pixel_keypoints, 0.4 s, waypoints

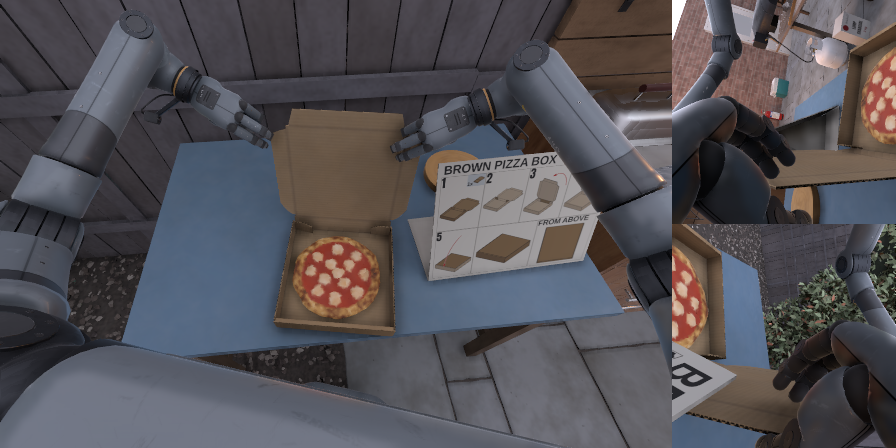R 156 -162 627, -45 5 89, -80 41 -43, 40, tips 17 18 124, 26 75 124, 6 75 125, -13 40 67. L -170 -190 633, 52 20 83, -70 -45 55, 39, tips 17 -19 123, 26 -75 125, 6 -75 125, -13 -40 67. Base. Head 12 56. Camera 1503, 0 -56 -83

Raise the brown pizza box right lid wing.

R617357500580380498563391502t500502500i500500500m500500500r500500500 L379327508424358502437378494t500500500i500500500m500500500r500500500 B500500500 E500499
